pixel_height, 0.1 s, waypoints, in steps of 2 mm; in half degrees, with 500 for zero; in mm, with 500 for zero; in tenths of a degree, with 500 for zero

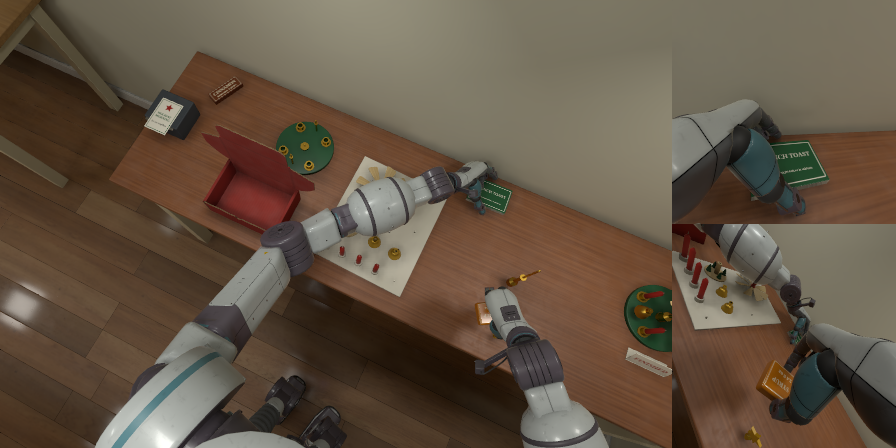R 394 1080 99, 20 98 3, -10 -1 100, 32, tips 22 21 153, 22 92 155, 9 56 78. L 473 1237 482, 62 74 -28, -41 0 -91, 72, tips 22 5 153, 21 -121 155, 8 -54 93. Base. Camera 2057, 0 96 29, 100 0 0

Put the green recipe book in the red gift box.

R492311489500498500485t501516497i502483497m500500500 L486192407500500500501t499500500i500499500m500501501 B499500500
